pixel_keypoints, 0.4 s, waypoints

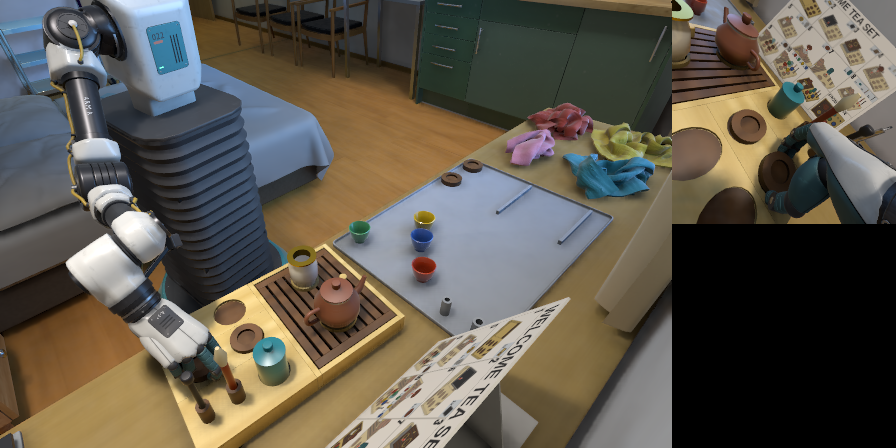R -229 232 642, 3 77 64, 88 28 -38, 52, tips 15 11 124, 24 78 125, 6 78 125, -10 42 56, -22 42 51. Base. Camera 631, -4 -77 -63

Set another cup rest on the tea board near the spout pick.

R344639501348690502382718500t500496500i500503500m500503500r500499500l500500500 B500500500
